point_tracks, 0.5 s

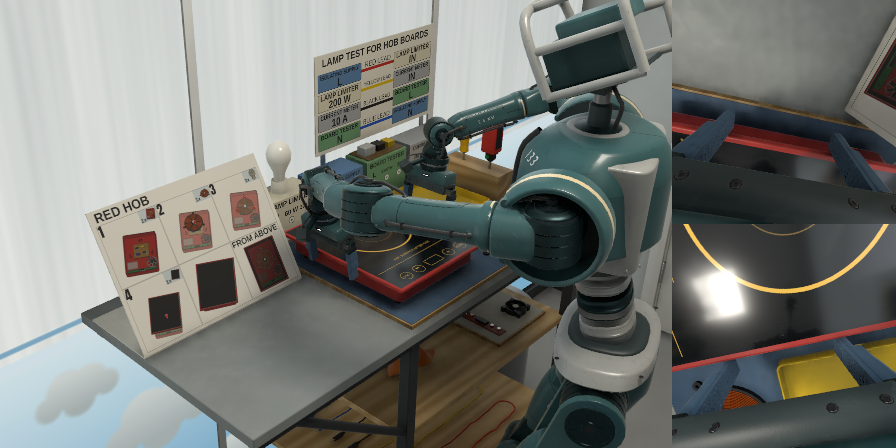R 216 -20 2016, -11 93 35, -72 -31 62, 110. L -6 86 1816, 13 82 57, -71 -32 62, 110. Base. Camera 986, 0 -89 -46
0: (432.0, 167.2, 1.975)
1: (446.2, 223.3, 1.976)
2: (403.9, 206.7, 2.056)
10: (324.7, 217.2, 1.748)
11: (311.2, 252.2, 1.857)
12: (353.8, 273.3, 1.776)
base: (0.000, 0.000, 0.000)

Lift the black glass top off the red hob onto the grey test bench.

0: (427.3, 169.1, 1.963)
1: (441.5, 225.5, 1.964)
2: (399.2, 208.6, 2.045)
10: (330.4, 214.6, 1.760)
11: (316.6, 249.6, 1.868)
12: (359.2, 270.4, 1.787)
